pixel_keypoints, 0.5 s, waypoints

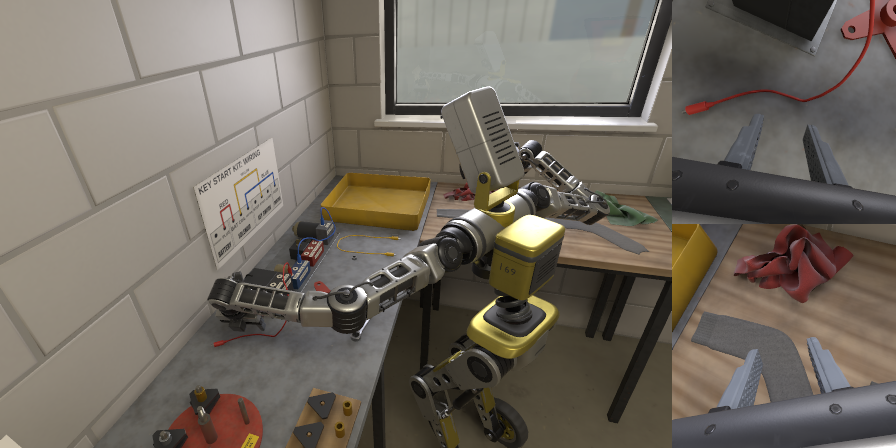R 688 -177 1563, -9 43 90, 96 -19 19, 50. L -230 281 1050, 14 57 81, 98 2 -19, 44. Base. Camera 839, -8 -87 -49

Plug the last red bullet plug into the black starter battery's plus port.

L402612525421642527394652496 B500500500
